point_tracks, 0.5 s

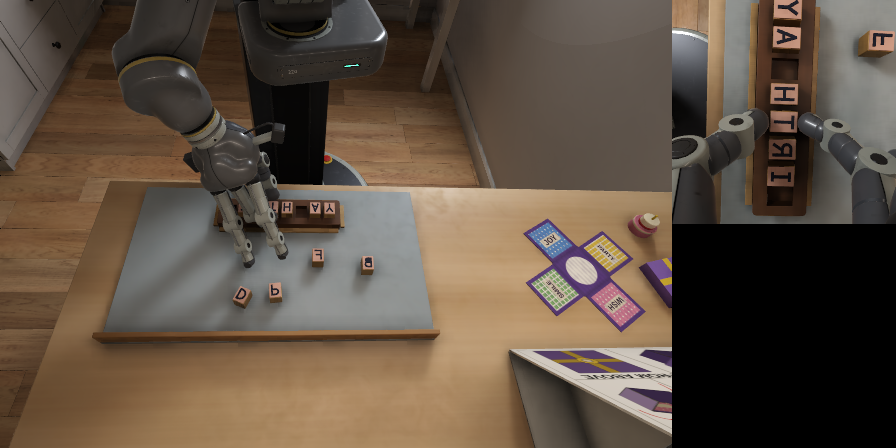R -120 -38 676, 35 52 78, 2 83 -56, 26, tips 0 -26 176, 30 106 170, 0 23 178, -30 110 169. Camera 1406, 7 -55 -84
0: (230.4, 158.3, 0.582)
1: (269.3, 191.7, 0.688)
2: (267.4, 212.1, 0.663)
3: (0.000, -0.026, 0.176)
4: (0.030, 0.106, 0.170)
5: (0.000, 0.023, 0.178)
6: (-0.030, 0.110, 0.169)

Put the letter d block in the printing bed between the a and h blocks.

0: (229.9, 156.1, 0.578)
1: (269.3, 188.0, 0.687)
2: (267.0, 212.7, 0.656)
3: (0.000, -0.031, 0.176)
4: (0.030, 0.122, 0.159)
5: (0.000, 0.028, 0.178)
6: (-0.030, 0.123, 0.158)
